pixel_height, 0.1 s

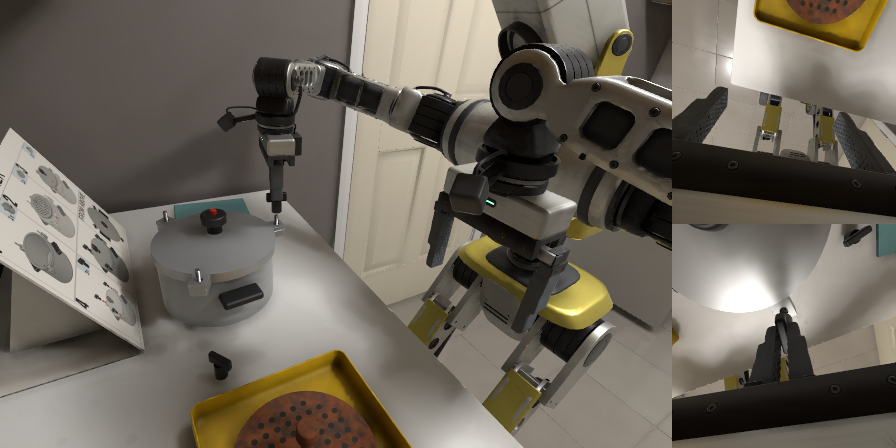R -93 308 662, 0 100 0, -31 0 95, 9. L 172 247 326, 0 100 0, -53 0 85, 110. Base. Camera 501, 4 49 87, 100 -7 0

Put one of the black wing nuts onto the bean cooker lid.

R275196182500500500491 L474283254 B500500500
